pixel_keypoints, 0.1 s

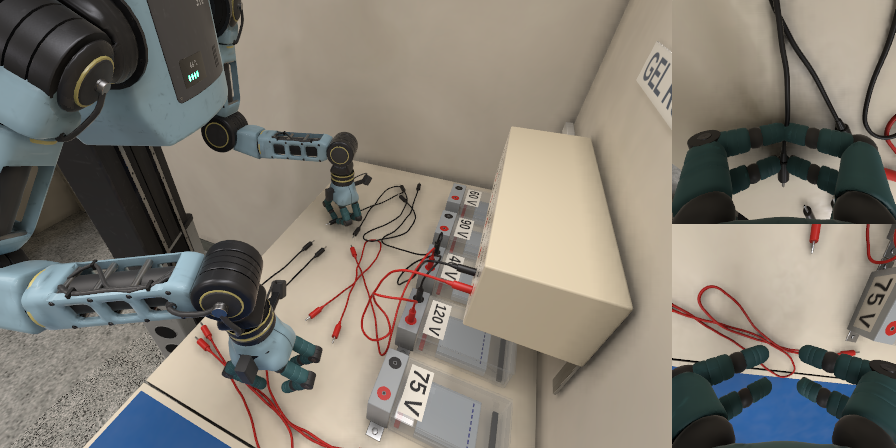R -83 232 501, 16 77 61, 97 1 -25, 25, tips 19 -20 109, 19 20 109, -19 20 109, -19 -20 109. L 19 -4 931, 1 80 61, 53 51 -68, 0, tips 19 5 106, 19 -5 106, -19 -10 107, -19 10 106. Base. Camera 580, -2 -78 -63

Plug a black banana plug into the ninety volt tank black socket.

R421660500429725501459731499t500499500i500500500m500500500r500500500 L488448454491512444487504454t500487488i500519480m500521479r500479478 B500500500
